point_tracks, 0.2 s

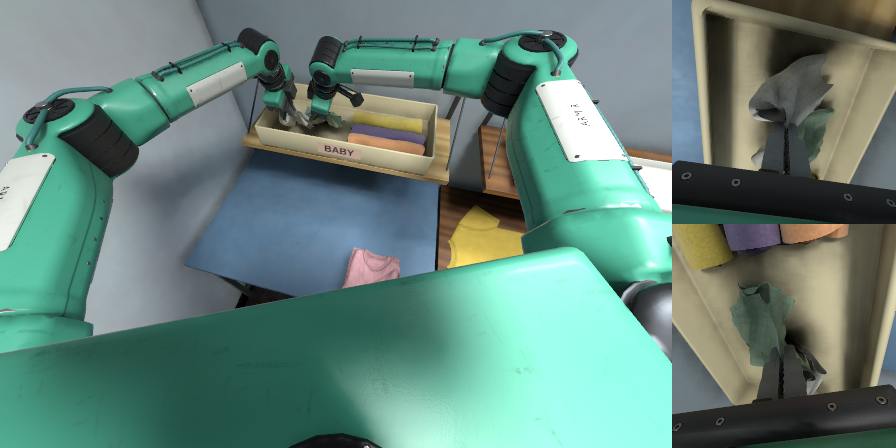R -43 -347 706, -12 6 99, -26 96 -9, 2. L -142 -359 708, 16 13 98, 25 -96 8, 3. Base. Camera 860, 0 -50 -87
0: (324.1, 87.8, 0.587)
1: (322.3, 109.8, 0.707)
2: (320.4, 116.2, 0.705)
10: (274.1, 80.9, 0.590)
11: (291.1, 106.0, 0.709)
12: (289.2, 112.6, 0.707)
base: (0.000, 0.000, 0.000)

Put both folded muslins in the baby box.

0: (324.5, 91.3, 0.594)
1: (321.9, 115.4, 0.713)
2: (319.9, 121.7, 0.709)
10: (275.0, 84.8, 0.597)
11: (290.8, 111.8, 0.716)
12: (288.7, 118.3, 0.712)
